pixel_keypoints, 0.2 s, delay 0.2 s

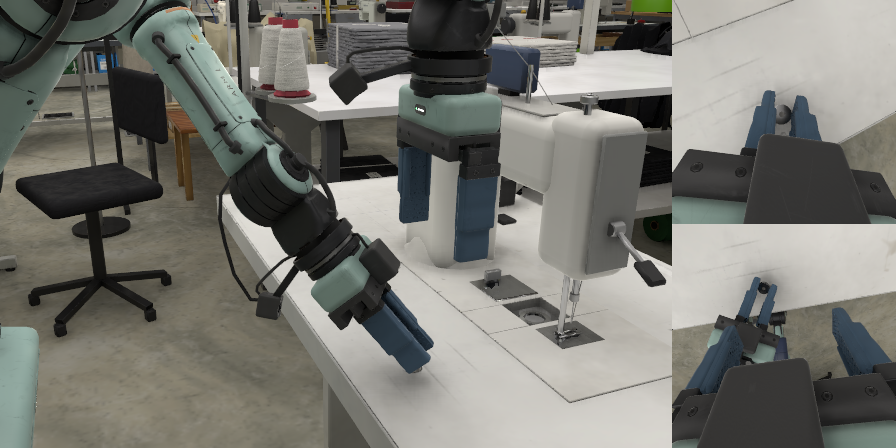R 95 2 605, 0 94 34, 35 31 -88, 94. L 81 130 687, 65 75 10, -24 33 -91, 19. Camera 390, 0 -94 -34

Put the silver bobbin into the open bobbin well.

R610304500 L559506585625636589627617577
